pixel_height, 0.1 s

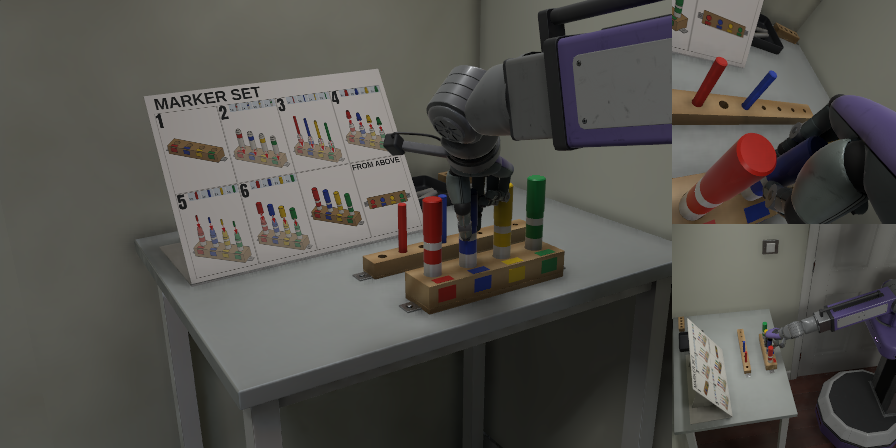R 162 326 893, 3 99 10, 32 -10 94, 14, tips 15 35 121, 24 65 123, 7 64 123, -8 29 70, -16 30 60. Base. Camera 425, -2 33 94, 100 5 0

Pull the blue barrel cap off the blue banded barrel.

R466227099502500500486t503529485i497480494m499480490r500499496l500501498 B500500500
